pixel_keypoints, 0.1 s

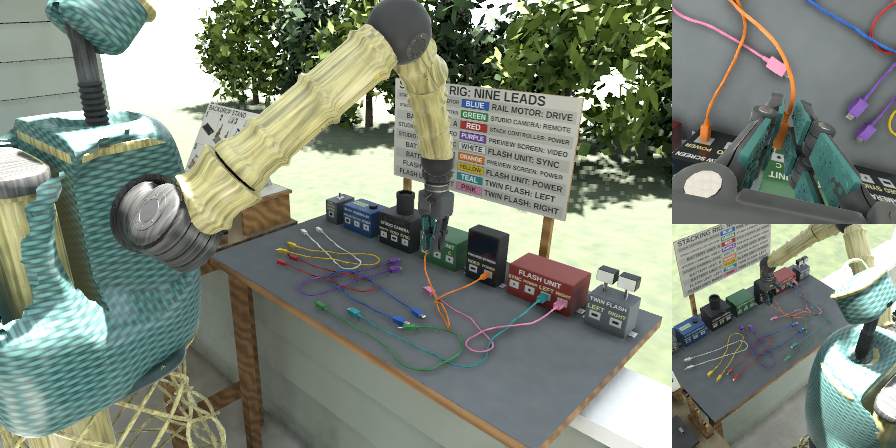R 264 51 1453, 2 93 37, -67 -27 70, 12. Base. Camera 739, -2 -92 -38

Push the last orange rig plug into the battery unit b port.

R587477538589538540583535534 B500500500
